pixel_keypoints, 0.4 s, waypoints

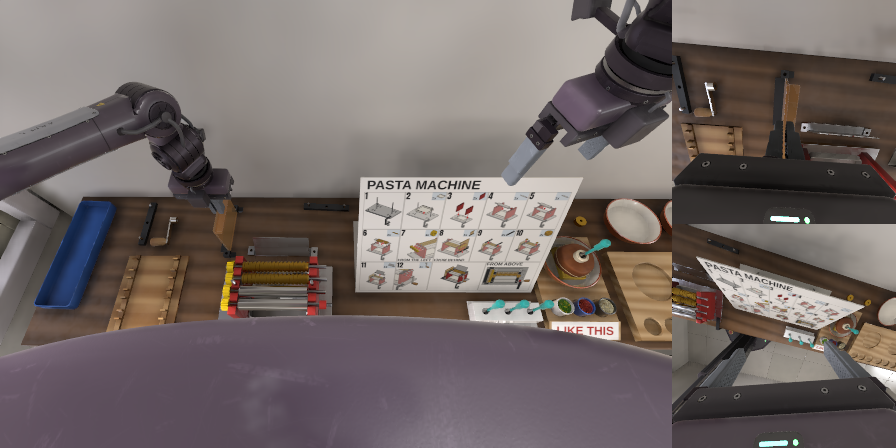R 277 -81 412, 0 45 89, 94 -31 16, 110. L -270 -37 735, 0 45 89, 100 1 0, 3. Base. Head 0 63. Camera 768, 0 -45 -89

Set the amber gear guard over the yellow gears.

R790286500 L350422436377471445369471445 B500500500
